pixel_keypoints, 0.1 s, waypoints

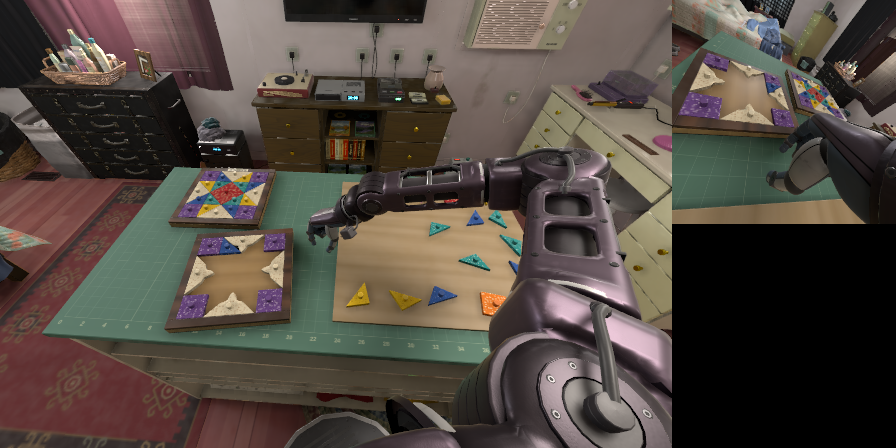R -34 49 619, -9 77 63, -86 -38 35, 17, tips 12 19 104, 13 60 106, 5 37 62, -8 34 55, -18 33 50. Base. Head -28 48. Camera 1422, 0 -67 -74

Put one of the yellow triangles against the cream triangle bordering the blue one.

R507487463510557460493548459t500500500i499500500m500500500r500500500l500500500 B500501500
